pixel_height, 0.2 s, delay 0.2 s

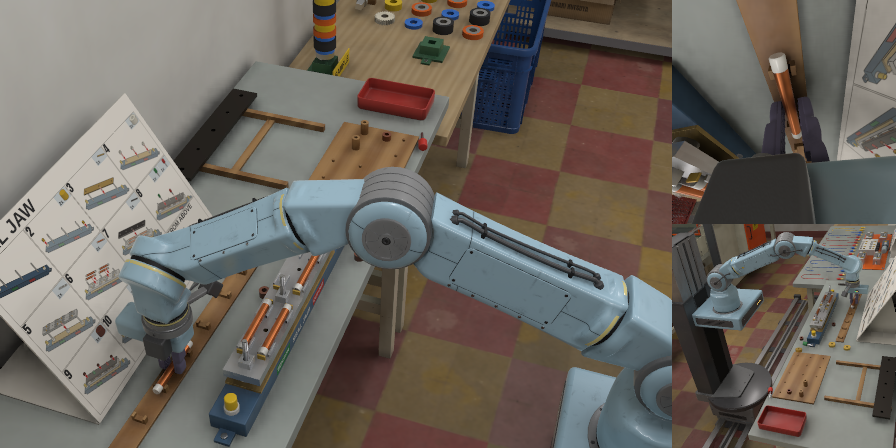R -238 977 806, 0 100 0, -93 0 37, 14. Base. Camera 1003, 0 66 75, 100 0 0

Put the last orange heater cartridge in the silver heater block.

R176359030500500500491 B500500500
